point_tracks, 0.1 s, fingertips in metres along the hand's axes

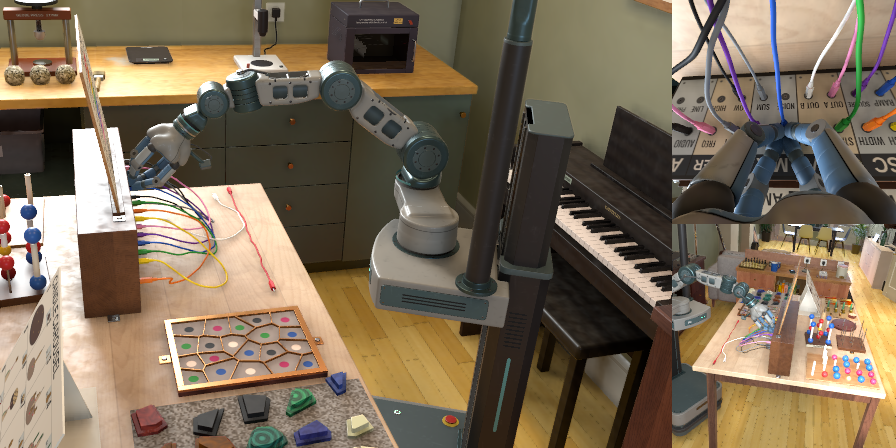R -463 -103 1853, -71 68 17, -31 -8 -95, 0, tips 0 -10 160, 13 0 159, 0 7 158, -9 0 159. Base. Camera 925, 7 -89 -45
0: (169.5, 142.4, 1.832)
1: (136.5, 179.2, 1.862)
2: (131.8, 178.0, 1.843)
3 thumb: (0.000, -0.010, 0.160)
4 index: (0.013, 0.000, 0.159)
5 middle: (0.000, 0.007, 0.158)
6 ring: (-0.009, 0.000, 0.159)
base: (0.000, 0.000, 0.000)

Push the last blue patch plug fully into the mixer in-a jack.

0: (169.9, 143.2, 1.833)
1: (136.5, 179.6, 1.863)
2: (131.8, 178.4, 1.844)
3 thumb: (0.000, -0.005, 0.154)
4 index: (0.000, 0.000, 0.149)
5 middle: (0.000, -0.001, 0.150)
6 ring: (0.001, 0.000, 0.149)
